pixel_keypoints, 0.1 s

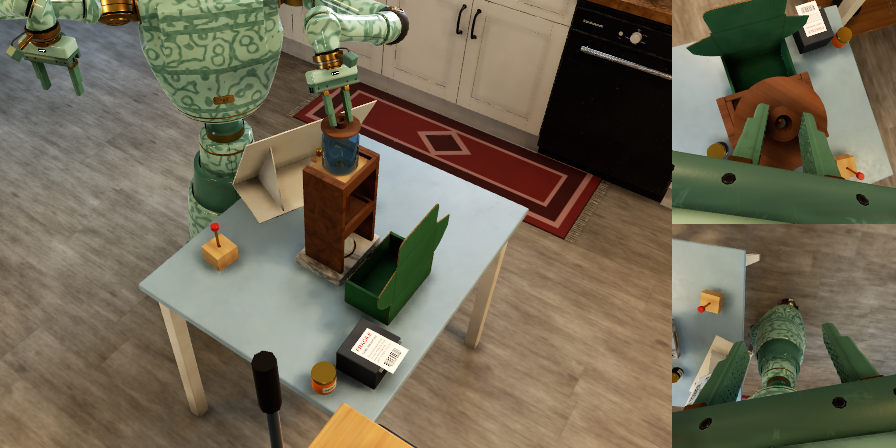R -617 -311 1495, -1 69 73, -97 -19 16, 72. L 11 -244 1540, 20 93 30, -91 29 -29, 30. Base. Camera 1402, 1 -70 -72

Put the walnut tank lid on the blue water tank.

R212223500 L493268502500347505508343499
